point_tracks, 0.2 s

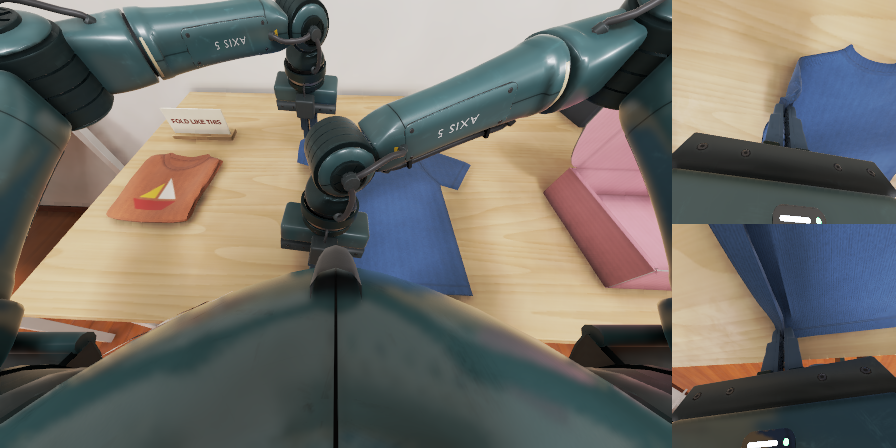R -31 73 375, -16 67 73, 99 14 10, 4. L -59 -206 508, -5 40 91, 100 7 2, 4. Base. Head 0 55. Camera 1165, 0 -57 -82
0: (326.2, 217.3, 0.288)
1: (309.5, 265.5, 0.374)
2: (323.7, 267.2, 0.376)
10: (305.4, 79.9, 0.398)
11: (314.5, 132.5, 0.508)
12: (303.8, 131.7, 0.508)
base: (0.000, 0.000, 0.000)
head: (-0.001, 0.959)

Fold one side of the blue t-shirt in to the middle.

0: (333.3, 217.3, 0.286)
1: (313.6, 265.5, 0.372)
2: (325.5, 267.1, 0.374)
10: (315.8, 76.1, 0.392)
11: (322.3, 130.1, 0.502)
12: (310.5, 129.0, 0.501)
